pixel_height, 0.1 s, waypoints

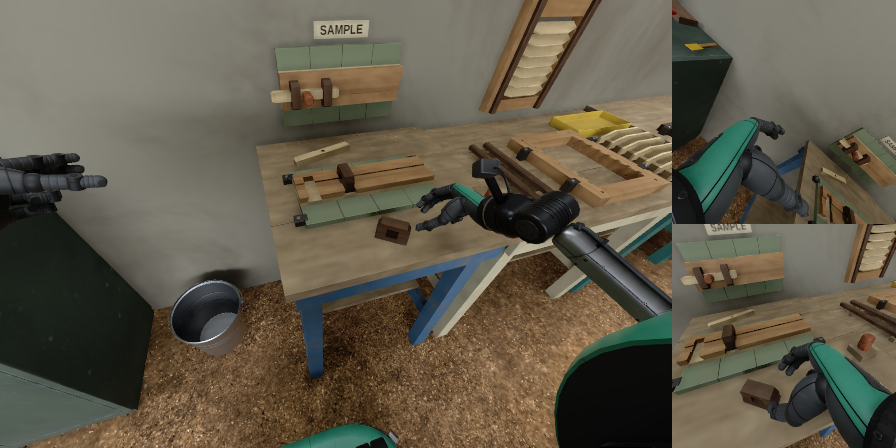R 197 387 400, -61 77 20, 31 0 95, 48, tips 15 15 124, 24 78 125, 6 78 126, -10 40 66, -21 39 60. L -343 225 303, 62 31 72, 78 -19 -59, 96, tips 15 12 123, 24 -105 124, 6 -106 125, -10 -40 66, -22 -39 60. Base. Head -17 40. Camera 472, 2 72 69, 100 -3 0

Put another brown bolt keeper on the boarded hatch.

R418217076500500500499t500501500r500500500l500500500 L080171248t500500500i500500500m500500500r500500501l500500501 B500500500
